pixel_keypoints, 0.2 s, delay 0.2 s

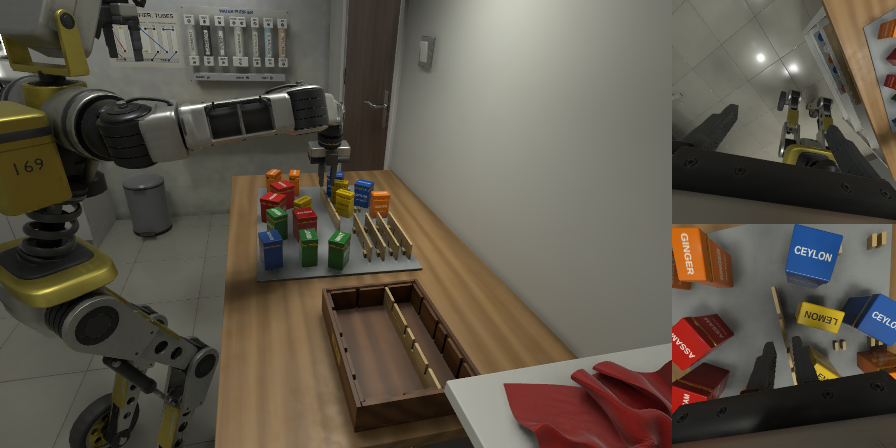R -28 -126 1110, -8 79 61, 97 -8 23, 21. L -572 -460 1020, -4 88 47, 83 29 -47, 110. Base. Camera 507, 4 -88 -47

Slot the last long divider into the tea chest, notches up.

R493404520483457519496456519 L280171500 B500500500
